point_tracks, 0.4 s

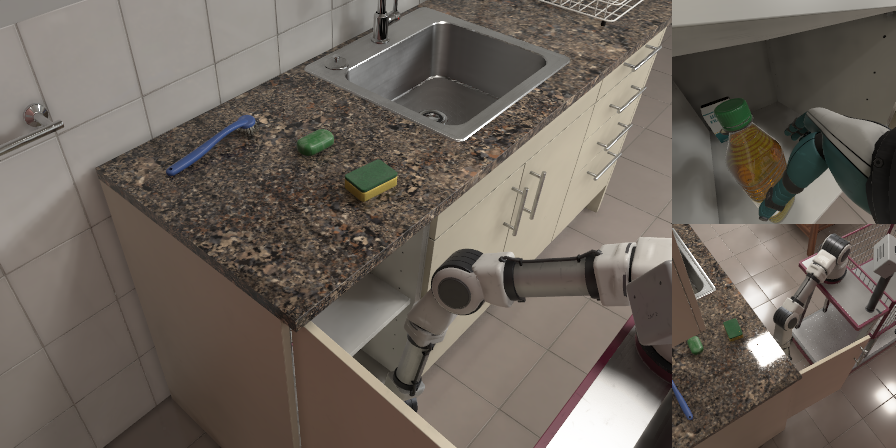R -5 429 1577, -66 53 53, 5 -67 74, 96, tips 15 -13 123, 21 106 124, 4 106 126, -13 107 122. Camera 1728, 0 -74 -68
0: (365.7, 373.2, 1.514)
1: (331.7, 412.9, 1.535)
2: (334.2, 372.9, 1.620)
3: (0.015, -0.013, 0.123)
4: (0.021, 0.106, 0.124)
5: (0.004, 0.106, 0.126)
6: (-0.013, 0.107, 0.122)

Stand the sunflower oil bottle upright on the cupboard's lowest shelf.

0: (397.8, 384.7, 1.474)
1: (358.8, 418.7, 1.507)
2: (368.6, 378.7, 1.590)
3: (0.016, -0.013, 0.123)
